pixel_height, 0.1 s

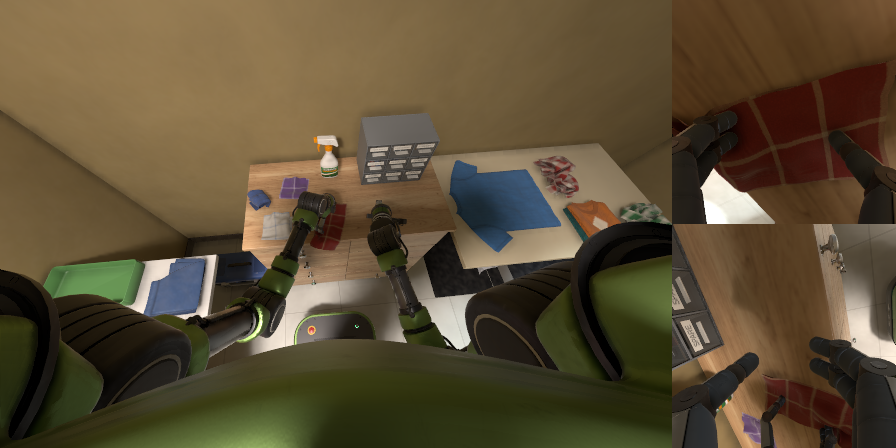R 151 747 406, 4 90 44, -9 44 -89, 50, tips 0 -34 146, 12 33 147, -12 33 147. L -42 837 448, 0 100 0, 51 0 86, 91, tips 0 54 145, 12 -54 146, -12 -54 147. Base. Camera 1015, 0 89 46, 100 0 0

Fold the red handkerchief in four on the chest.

R375218268500500500501t500500500i500500500m500500500 L323218175501494499499t500500501i500500500m500501500 B500500500
